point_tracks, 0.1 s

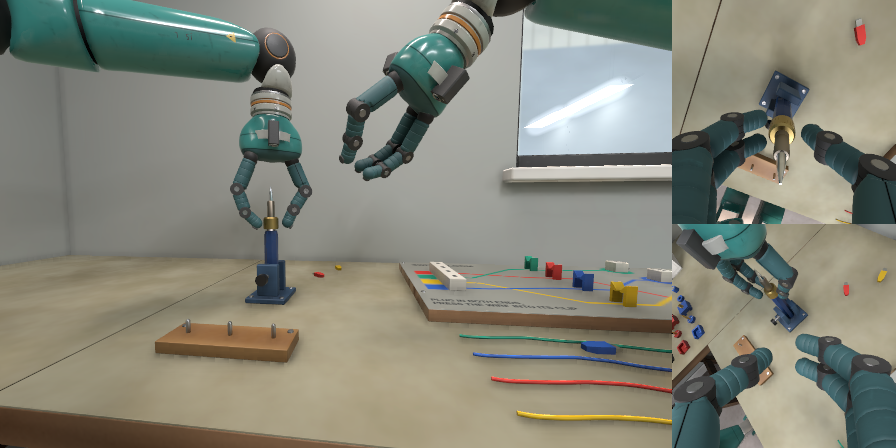R 31 -82 321, -62 72 31, 66 28 69, 19, tips 0 -19 146, 12 18 147, -12 17 146. L -97 -9 384, -1 100 6, 95 -1 32, 29, tips 0 24 146, 12 -22 147, -12 -23 146. Base. Camera 122, 0 -100 -6
0: (428.2, 73.0, 0.284)
1: (349.6, 151.0, 0.307)
2: (368.0, 164.9, 0.335)
3: (0.000, -0.019, 0.146)
4: (0.012, 0.018, 0.147)
5: (-0.012, 0.017, 0.146)
10: (270.7, 136.9, 0.377)
11: (287.4, 217.1, 0.392)
12: (254.4, 217.1, 0.376)
13: (0.000, 0.024, 0.146)
14: (0.012, -0.022, 0.147)
15: (-0.012, -0.023, 0.146)
base: (0.000, 0.000, 0.000)

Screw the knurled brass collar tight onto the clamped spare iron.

0: (428.2, 73.1, 0.284)
1: (349.6, 151.0, 0.307)
2: (368.1, 165.0, 0.335)
10: (270.8, 137.0, 0.377)
11: (283.9, 217.1, 0.390)
12: (258.3, 217.2, 0.378)
13: (0.000, 0.016, 0.146)
14: (0.012, -0.015, 0.147)
15: (-0.012, -0.016, 0.146)
